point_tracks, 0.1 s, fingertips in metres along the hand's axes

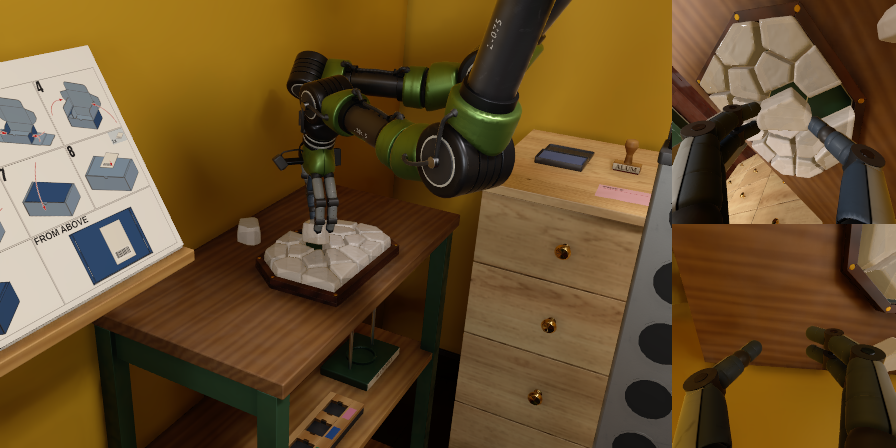R -37 -109 1562, -4 91 42, -33 39 -86, 48, tips 0 -33 145, 12 32 147, -12 32 147. L -31 -6 1354, 2 98 21, -27 -19 94, 50, tips 0 34 145, 12 -33 146, -12 -33 147. Base. Camera 641, 4 -91 -42
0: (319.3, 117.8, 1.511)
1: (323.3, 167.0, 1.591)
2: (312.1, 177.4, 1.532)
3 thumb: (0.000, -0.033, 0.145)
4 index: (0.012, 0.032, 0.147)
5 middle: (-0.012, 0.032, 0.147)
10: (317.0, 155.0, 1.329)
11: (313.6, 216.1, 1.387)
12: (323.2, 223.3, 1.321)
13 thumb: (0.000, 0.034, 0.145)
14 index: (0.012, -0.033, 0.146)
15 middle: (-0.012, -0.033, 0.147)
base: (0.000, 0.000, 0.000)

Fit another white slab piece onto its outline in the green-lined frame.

0: (319.3, 117.8, 1.511)
1: (323.3, 167.0, 1.591)
2: (312.1, 177.5, 1.532)
3 thumb: (0.000, -0.034, 0.145)
4 index: (0.012, 0.031, 0.147)
5 middle: (-0.012, 0.031, 0.147)
10: (316.9, 165.5, 1.338)
11: (314.4, 226.5, 1.389)
12: (321.9, 232.6, 1.336)
13 thumb: (0.000, 0.023, 0.143)
14 index: (0.012, -0.025, 0.145)
15 middle: (-0.012, -0.024, 0.145)
